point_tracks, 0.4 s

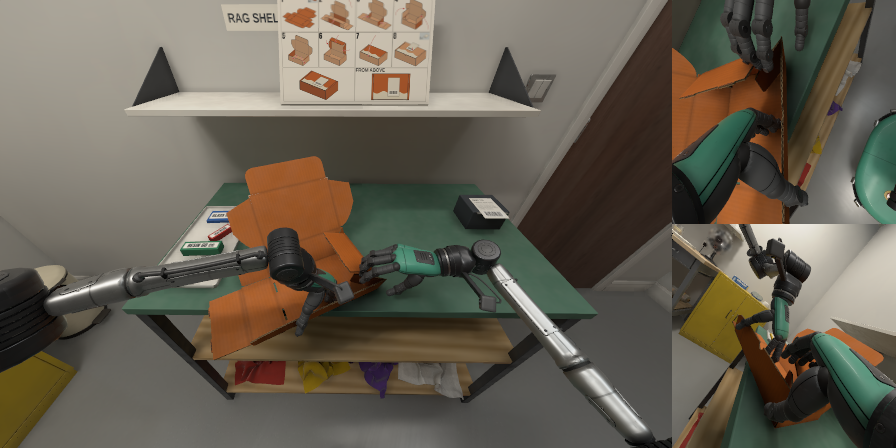R 97 139 512, -63 58 52, -78 -51 -37, 70, tips 15 4 124, 21 89 126, 4 89 126, -14 94 121, -28 91 108. L -43 199 496, -17 90 40, -53 26 -81, 96, tips 15 10 123, 22 -103 125, 4 -105 125, -12 -107 121, -28 -105 102. Base. Head 0 33. Camera 1322, 0 -78 -63
0: (420.8, 257.4, 0.450)
1: (390.9, 291.3, 0.529)
2: (363.0, 275.3, 0.496)
3: (0.015, 0.004, 0.124)
4: (0.021, 0.089, 0.126)
5: (0.004, 0.089, 0.126)
6: (-0.014, 0.094, 0.121)
7: (-0.028, 0.091, 0.108)
10: (323.9, 268.5, 0.448)
11: (298.4, 329.7, 0.450)
12: (330.2, 299.0, 0.543)
13: (0.015, 0.010, 0.123)
14: (0.022, -0.103, 0.125)
15: (0.004, -0.105, 0.125)
16: (-0.012, -0.107, 0.121)
17: (-0.028, -0.105, 0.102)
base: (0.000, 0.000, 0.000)
head: (0.000, 0.574)

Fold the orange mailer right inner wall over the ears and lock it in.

0: (419.4, 258.0, 0.456)
1: (391.1, 292.7, 0.534)
2: (362.7, 276.5, 0.501)
4: (0.021, 0.090, 0.126)
5: (0.000, 0.092, 0.123)
6: (-0.011, 0.074, 0.124)
10: (323.8, 270.3, 0.459)
11: (297.8, 330.8, 0.456)
12: (329.1, 301.6, 0.551)
13: (0.015, 0.012, 0.123)
14: (0.022, -0.105, 0.124)
15: (0.002, -0.126, 0.120)
17: (-0.028, -0.104, 0.102)
